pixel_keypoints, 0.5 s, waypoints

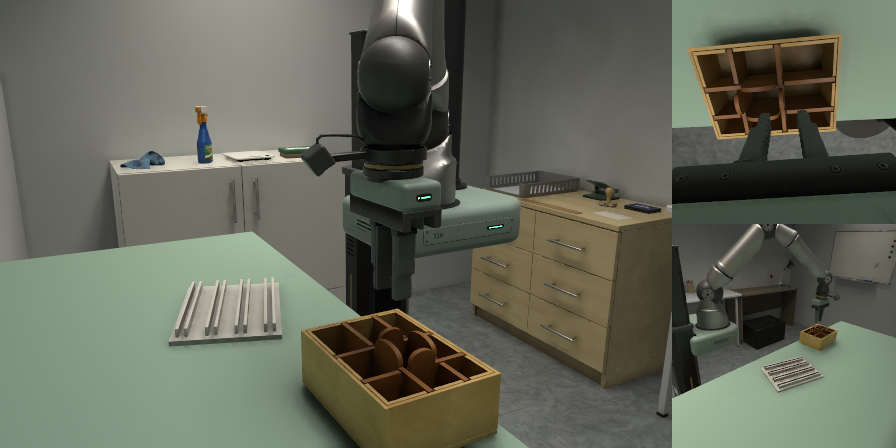R 62 66 631, 1 97 24, -45 -21 87, 28. Camera 361, -1 -97 -24

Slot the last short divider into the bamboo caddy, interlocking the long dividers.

R561333537571497537547484535
